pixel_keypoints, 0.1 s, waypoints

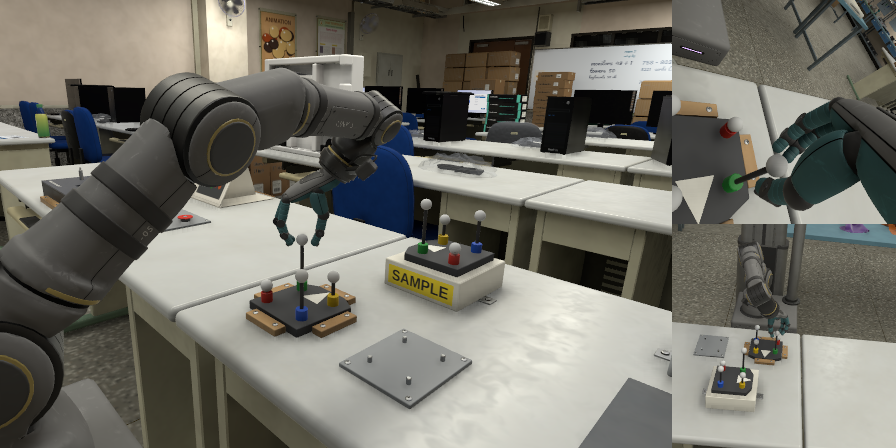R -53 23 722, -3 96 28, -100 -4 6, 27, tips 13 20 104, 17 59 105, 3 59 105. Base. Camera 326, 2 -96 -28

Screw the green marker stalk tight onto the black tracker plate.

R465407500481521499449518500t500500500m500499500 B500500500
